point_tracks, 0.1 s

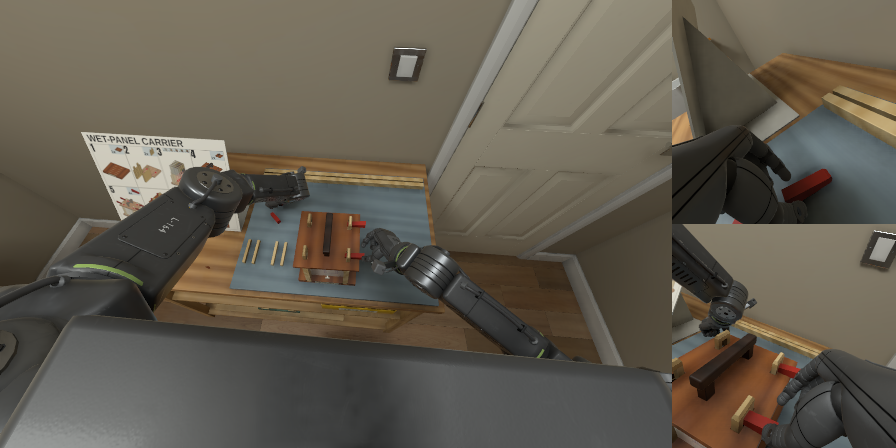R 71 66 599, -48 41 78, 2 -88 48, 12, tips 12 22 105, 13 57 106, 5 36 62, -9 34 55, -18 33 50. L -197 -82 863, 5 27 96, 98 16 -9, 13, tips 13 -21 104, 13 -57 105, 6 -36 62, -8 -34 55, -18 -32 49. Base. Head 5 60. Camera 741, 0 -50 -87
0: (396.9, 231.3, 0.506)
1: (364.1, 256.1, 0.591)
2: (363.7, 244.1, 0.606)
3: (0.012, 0.022, 0.105)
4: (0.013, 0.057, 0.106)
5: (0.005, 0.036, 0.062)
6: (-0.009, 0.034, 0.055)
7: (-0.018, 0.033, 0.050)
10: (268.8, 185.8, 0.748)
11: (283.8, 200.5, 0.862)
12: (274.8, 199.1, 0.865)
13: (0.013, -0.021, 0.104)
14: (0.013, -0.057, 0.105)
15: (0.006, -0.036, 0.062)
16: (-0.008, -0.034, 0.055)
17: (-0.018, -0.032, 0.049)
base: (0.000, 0.000, 0.000)
head: (0.088, 1.046)

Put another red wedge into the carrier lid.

0: (399.2, 225.1, 0.489)
1: (373.9, 255.1, 0.580)
2: (370.5, 242.8, 0.594)
5: (0.005, 0.037, 0.063)
7: (-0.018, 0.033, 0.049)
10: (269.4, 187.7, 0.756)
11: (283.4, 201.8, 0.870)
12: (276.1, 200.7, 0.873)
13: (0.013, -0.025, 0.104)
14: (0.013, -0.052, 0.105)
15: (0.006, -0.036, 0.061)
16: (-0.008, -0.034, 0.054)
